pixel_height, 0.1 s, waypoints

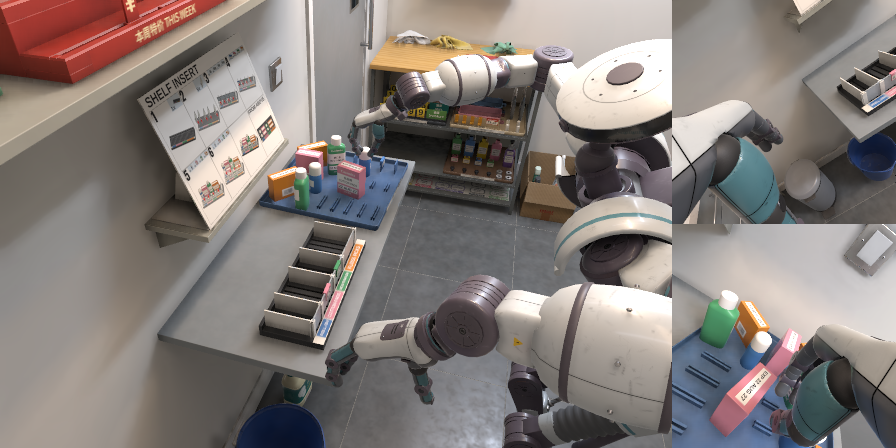R 92 822 1470, -8 100 2, -94 -8 33, 18, tips 22 39 153, 30 77 155, 6 77 154. L 75 711 512, 0 100 0, 95 0 -33, 119, tips 22 14 152, 30 -130 154, 6 -130 154. Base. Camera 972, 0 61 80, 100 0 0

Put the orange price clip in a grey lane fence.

R368133158499497502500t500500500i501500500m500500500 L382382261500500500500 B500500500
